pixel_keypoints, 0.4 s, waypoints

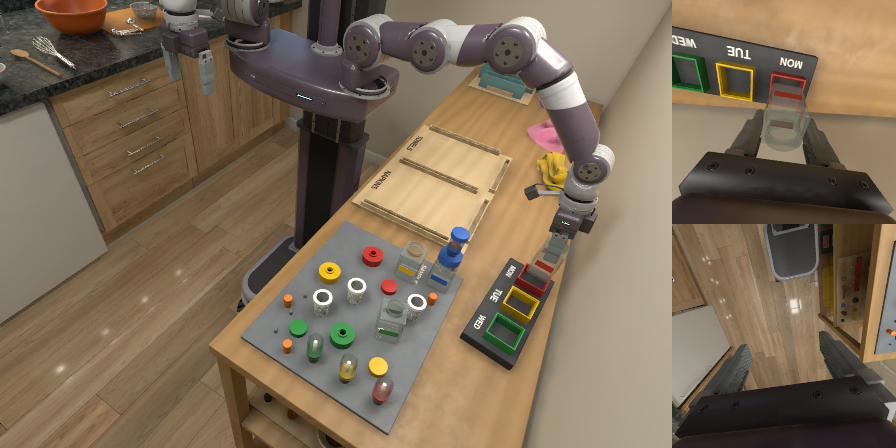R -336 -332 931, -10 71 70, 85 43 -31, 94. L 503 59 919, 2 78 62, 62 -50 61, 54. Base. Camera 1641, 10 -71 -69

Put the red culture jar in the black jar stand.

R347205500338275500374298500 L730484517717534512708557518 B500501500
